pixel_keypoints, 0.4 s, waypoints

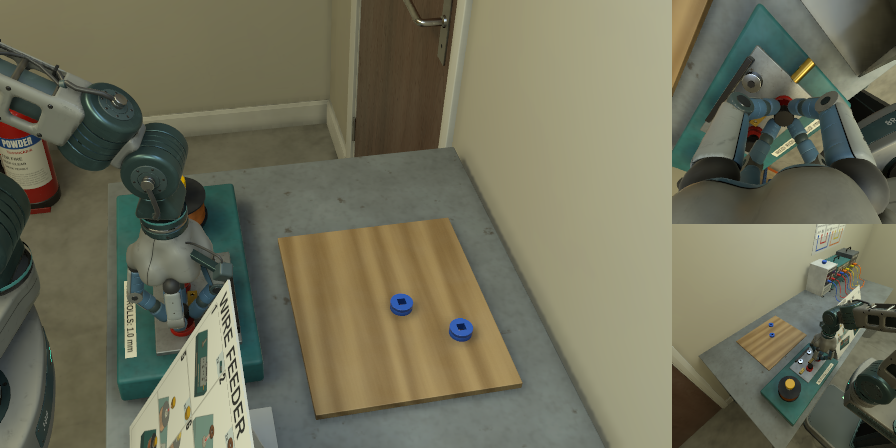R -219 119 1144, -2 74 67, -99 9 -12, 21, tips 0 -20 157, 21 0 157, 0 20 158, -20 0 157. Base. Camera 959, 2 -74 -67

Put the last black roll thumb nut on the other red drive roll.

R333532500361621501325629498t500494500i506500500m500506500r494500500 B500500500
